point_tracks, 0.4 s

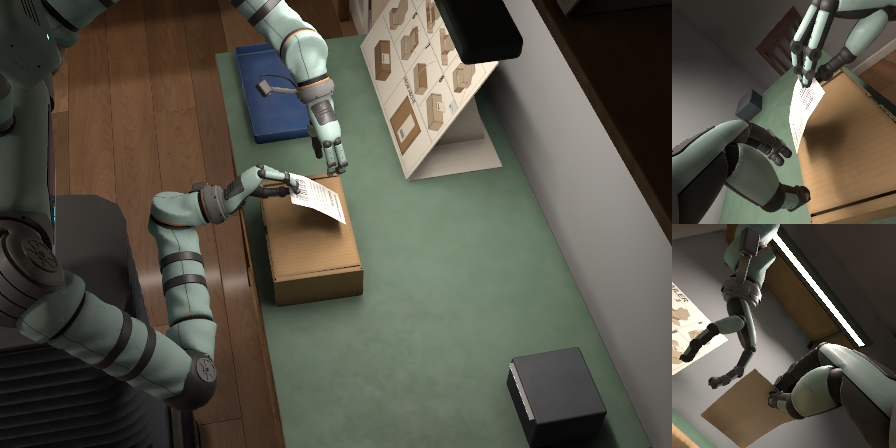R -74 -60 1555, 90 14 40, 39 -66 -64, 0, tips 12 35 104, 17 43 105, 3 44 105. L -18 -109 1635, 2 67 74, -49 -64 60, 37, tips 13 -15 105, 18 -64 105, 3 -64 105. Base. Camera 2095, -1 -66 -75
0: (222.2, 175.3, 1.507)
1: (288.6, 191.2, 1.562)
2: (293.0, 183.0, 1.549)
3: (0.012, 0.035, 0.104)
4: (0.017, 0.043, 0.105)
5: (0.003, 0.044, 0.105)
10: (322.7, 108.3, 1.547)
11: (317.3, 151.1, 1.652)
12: (332.9, 170.4, 1.618)
13: (0.013, -0.015, 0.105)
14: (0.018, -0.064, 0.105)
15: (0.003, -0.064, 0.105)
base: (0.000, 0.000, 0.000)

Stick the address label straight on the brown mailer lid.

0: (222.8, 175.7, 1.507)
1: (289.2, 191.5, 1.562)
2: (293.5, 183.3, 1.549)
3: (0.014, 0.046, 0.099)
4: (0.017, 0.033, 0.101)
5: (0.003, 0.040, 0.103)
10: (322.6, 108.2, 1.547)
11: (317.1, 151.1, 1.652)
12: (332.8, 170.4, 1.618)
